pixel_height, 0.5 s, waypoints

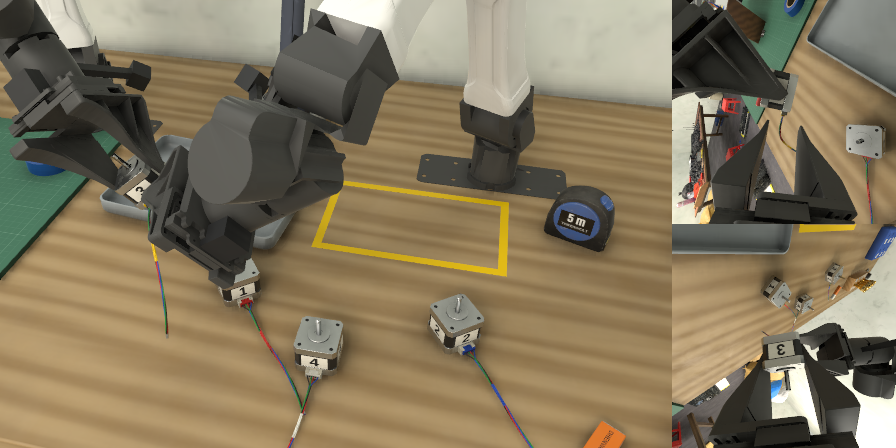R -197 372 519, 55 64 -54, 80 -59 11, 42. L -163 376 477, -80 58 16, 60 79 13, 38. Camera 509, 0 64 77, 100 0 0

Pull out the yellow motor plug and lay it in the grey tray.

R140175137500500500490 L153205130496500503500
